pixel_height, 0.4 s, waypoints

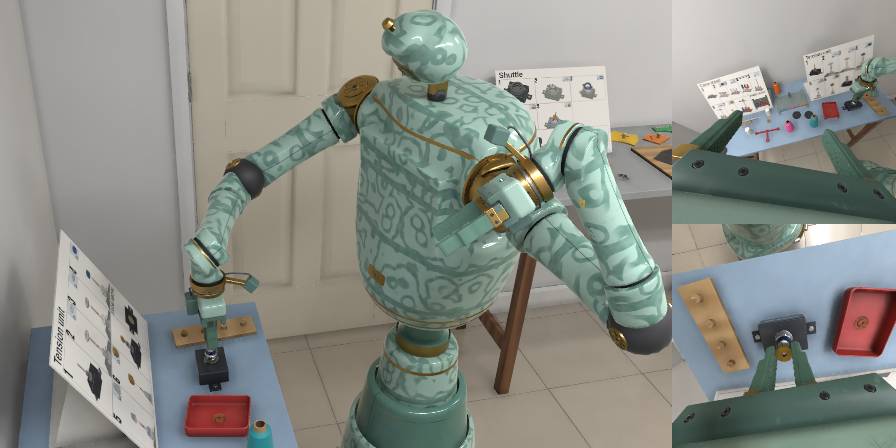R -208 988 1212, 0 100 0, 32 0 -95, 21. L 176 535 892, -80 58 -17, 7 36 93, 110. Base. Camera 1075, 2 50 86, 100 -5 0

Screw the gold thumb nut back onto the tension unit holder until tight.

R209337086500504500510 L444237540500500500500 B500501500
